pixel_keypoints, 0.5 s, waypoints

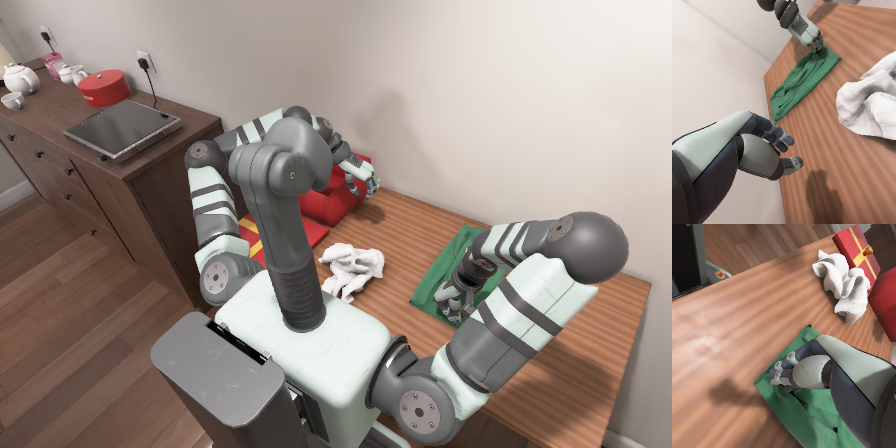R 269 212 973, 38 80 46, -70 -7 71, 0, tips 12 35 106, 18 40 105, 4 43 107, -10 39 102. L 69 -79 1131, 15 66 73, -93 -17 34, 18, tips 13 -24 105, 18 -54 106, 3 -55 106, -11 -54 102. Base. Camera 863, -11 -73 -67

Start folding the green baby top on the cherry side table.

R602579501622639499611635503t501493499i500511501m499509499r499513500 L520400500518452500532455500t500501500i500500500m500500500r500500500 B500500500
